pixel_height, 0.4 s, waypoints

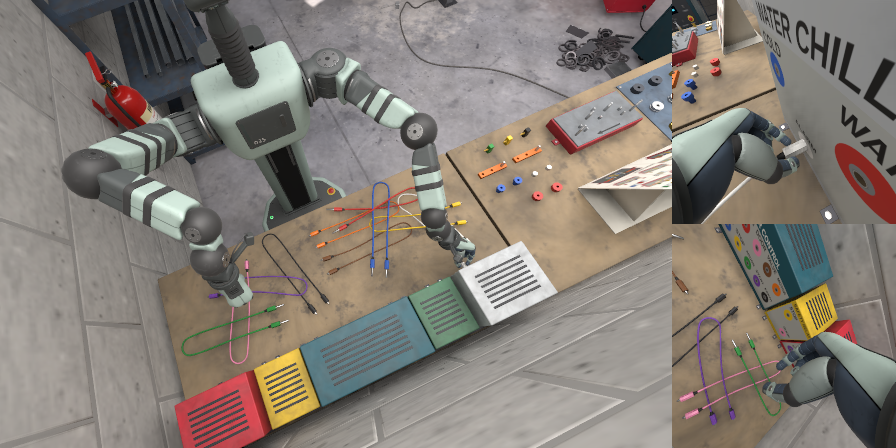R -297 772 129, -35 89 28, 44 42 -79, 12, tips 13 22 105, 13 56 105, 5 37 62, -8 34 56. L 328 1023 230, 8 82 -57, -89 -21 -41, 7, tips 8 -28 103, 13 -57 105, 6 -37 52, -8 -36 47. Base. Camera 1092, -7 93 35, 100 8 0

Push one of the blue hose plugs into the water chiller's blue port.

R241285320500500500499t500500500i500500500m499500500r500499500 L460254112500500500505t503505501i500500500m500500506r500502505 B500500500
